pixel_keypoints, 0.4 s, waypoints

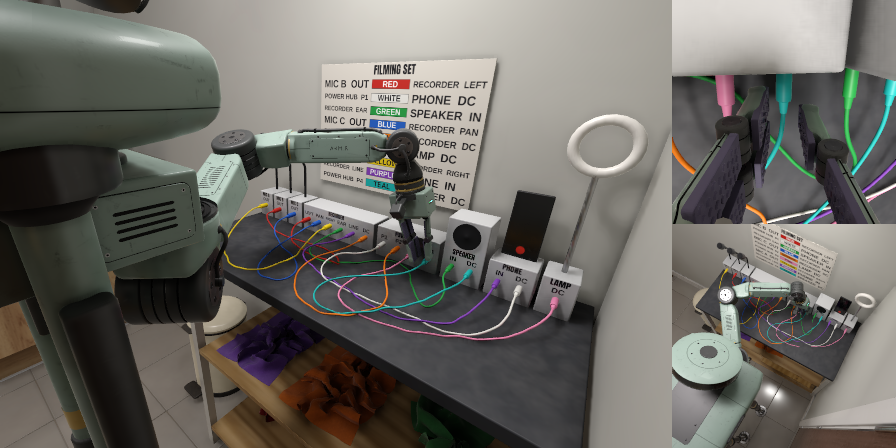R 197 64 754, 23 93 29, 77 0 -63, 21. Base. Camera 1252, 3 -93 -37

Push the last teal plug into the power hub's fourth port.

R558446397547521433577529406
